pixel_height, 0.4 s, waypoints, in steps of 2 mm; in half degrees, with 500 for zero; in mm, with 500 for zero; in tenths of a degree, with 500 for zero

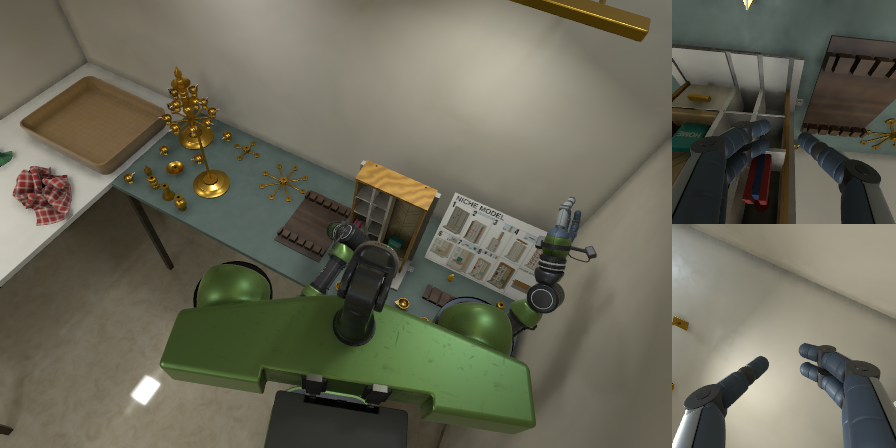R 655 830 632, 50 -16 85, 49 86 -12, 33, tips 0 -25 145, 12 24 147, -12 24 147. L 117 1297 824, 24 86 44, -88 0 48, 30, tips 0 24 146, 12 -23 147, -12 -23 147. Base. Camera 2276, 5 83 56, 100 -6 0

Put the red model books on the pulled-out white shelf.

R570208723500500500501t500500501i500500500m500501500 L349228489500500500501t500500500i500500500m500500500 B500500500
